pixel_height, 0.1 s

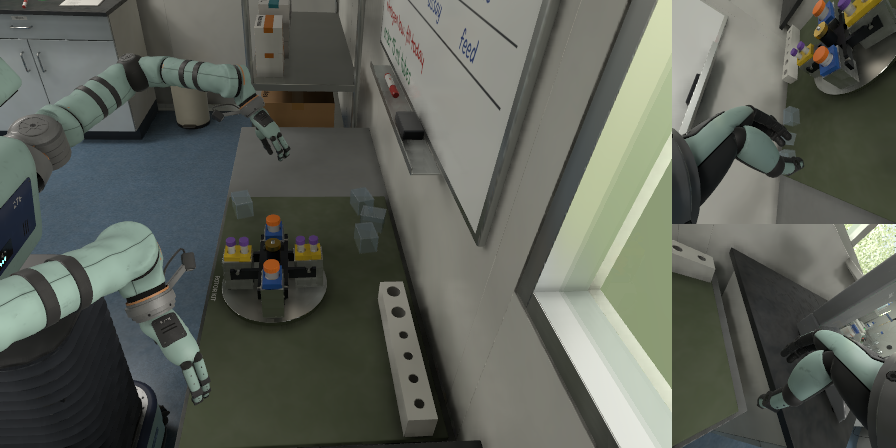R -191 601 403, 0 100 0, 63 0 -77, 60, tips 12 3 105, 17 75 105, 3 75 105. L -132 586 1051, 19 96 19, -75 2 67, 28, tips 13 -19 105, 17 -59 106, 3 -60 106. Base. Camera 801, 2 61 79, 100 -4 0

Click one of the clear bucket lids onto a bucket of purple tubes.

R189375200500500500499t500500500m500500500 L258151212495517518501t500501500 B500500500
